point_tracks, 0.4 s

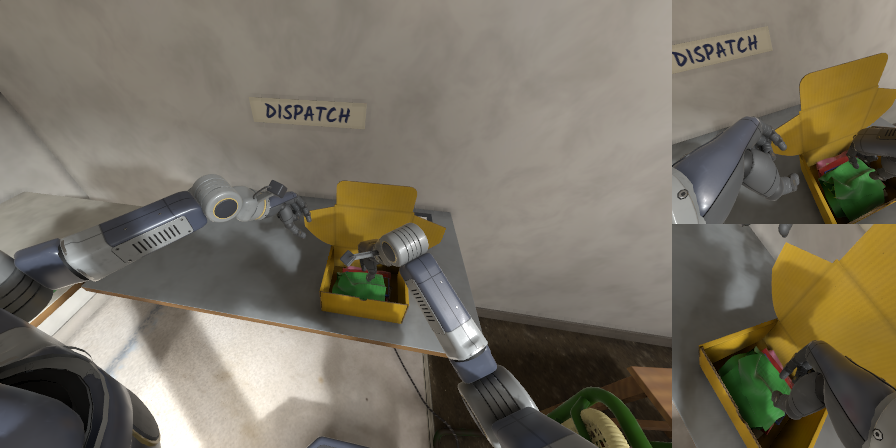R 84 134 671, 0 78 63, -26 -60 75, 10, tips 15 29 124, 15 65 125, 7 44 74, -10 41 66, -21 39 59. L -80 4 624, 48 66 58, -19 72 -66, 24, tips 15 -19 124, 15 -74 125, 6 -43 74, -9 -40 66, -21 -39 60. Base. Head 10 42. Camera 686, 0 -74 -67
0: (369.1, 239.3, 0.596)
1: (367.5, 275.4, 0.659)
2: (363.6, 267.2, 0.682)
3: (0.015, 0.029, 0.124)
4: (0.015, 0.065, 0.125)
5: (0.007, 0.044, 0.074)
6: (-0.010, 0.041, 0.066)
7: (-0.021, 0.039, 0.059)
10: (275.0, 190.4, 0.554)
11: (301.5, 231.1, 0.609)
12: (306.2, 218.6, 0.638)
13: (0.015, -0.019, 0.124)
14: (0.015, -0.074, 0.125)
15: (0.006, -0.043, 0.074)
16: (-0.009, -0.040, 0.066)
17: (-0.021, -0.039, 0.060)
base: (0.000, 0.000, 0.000)
head: (0.175, 0.735)

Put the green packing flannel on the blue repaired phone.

0: (353.2, 237.7, 0.601)
1: (355.3, 274.7, 0.661)
2: (352.4, 266.7, 0.685)
5: (0.006, 0.044, 0.074)
10: (262.1, 188.2, 0.569)
11: (294.8, 224.7, 0.623)
12: (297.4, 212.8, 0.653)
